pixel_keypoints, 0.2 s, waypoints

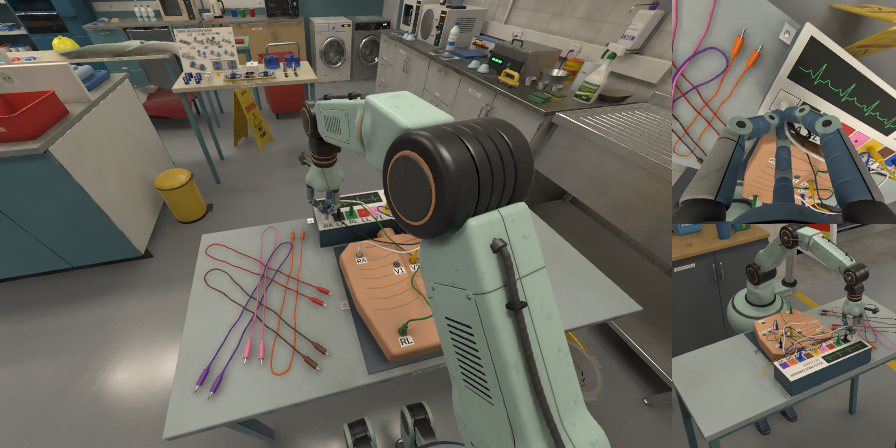R -27 -42 691, 0 70 72, 97 -16 16, 0, tips 0 -7 146, 9 3 147, -7 3 146. Base. Head -13 46. Camera 586, 0 -70 -72

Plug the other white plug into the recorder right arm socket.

R488421498486477498493475498t500493499i501503498m496504499 B500500500 E500500
